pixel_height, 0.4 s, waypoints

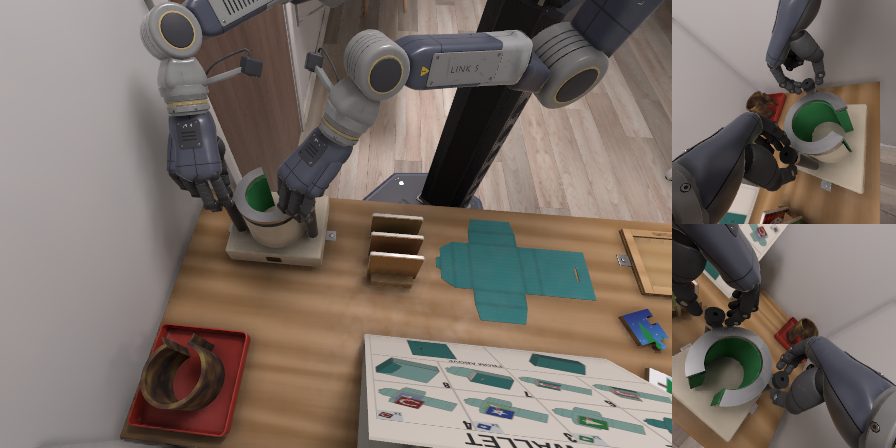R -202 470 341, 0 100 0, 11 0 -99, 30, tips 15 24 124, 24 69 126, 6 69 126, -10 40 65, -22 40 59. L -57 470 325, 0 100 0, 81 0 59, 30, tips 15 -24 124, 22 -69 126, 4 -70 125, -12 -70 122, -28 -72 109. Base. Camera 640, -2 86 50, 100 2 0

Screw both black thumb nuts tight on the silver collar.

R223190170500504500477t500504500i500496500m500496500r500500501l501499501 L307197169500505500494t500501500i500502500m500502500r500502500l500502500 B500500500
